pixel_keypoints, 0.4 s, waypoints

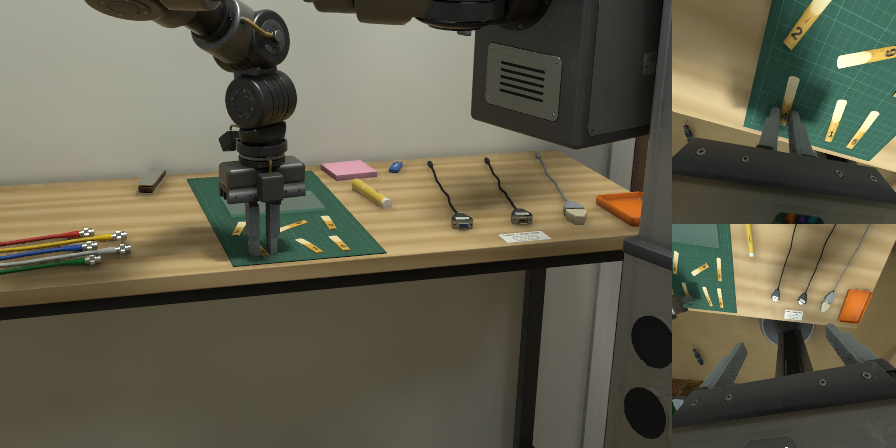R 227 -285 1586, -1 94 33, 81 -18 55, 110. L -102 30 1564, -1 95 32, 93 -11 36, 14. Base. Camera 555, 1 -94 -33

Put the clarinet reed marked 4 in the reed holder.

R663105500 L426407500436528499417533501 B500500500
